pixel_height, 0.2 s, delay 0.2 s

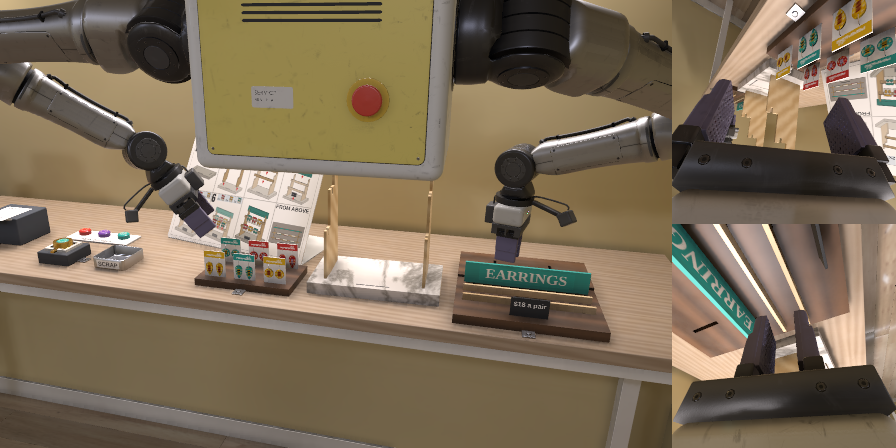R 335 402 1006, -1 100 3, -48 2 -87, 23. L -263 353 1057, 56 82 14, -23 0 97, 94. Base. Camera 508, 0 32 95, 100 0 0

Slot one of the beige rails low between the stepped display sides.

R526279057497473498500 L203218155
